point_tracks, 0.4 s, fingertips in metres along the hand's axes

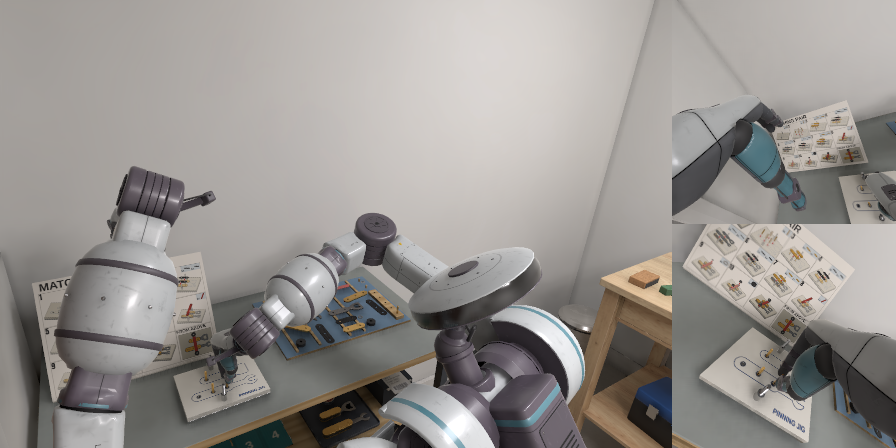R -278 382 1150, -9 87 48, -55 -44 71, 0, tips 21 46 153, 25 66 155, 9 55 79. L -381 70 895, -14 79 60, 70 51 -51, 119, tips 22 14 152, 30 -130 154, 6 -130 154. Base. Camera 884, 3 -92 -40
0: (224.9, 337.4, 1.093)
1: (227.5, 375.6, 1.143)
2: (224.5, 370.3, 1.157)
3 thumb: (0.021, 0.046, 0.153)
4 index: (0.025, 0.066, 0.155)
5 middle: (0.009, 0.055, 0.079)
10: (135.6, 209.2, 0.824)
11: (160.4, 278.0, 0.860)
12: (126.6, 239.6, 0.931)
13 thumb: (0.022, 0.014, 0.152)
14 index: (0.030, -0.130, 0.154)
15 middle: (0.006, -0.130, 0.154)
base: (0.000, 0.000, 0.000)

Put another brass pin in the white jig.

0: (225.0, 338.8, 1.095)
1: (227.6, 376.8, 1.145)
2: (224.6, 371.5, 1.159)
3 thumb: (0.024, 0.059, 0.149)
4 index: (0.027, 0.054, 0.150)
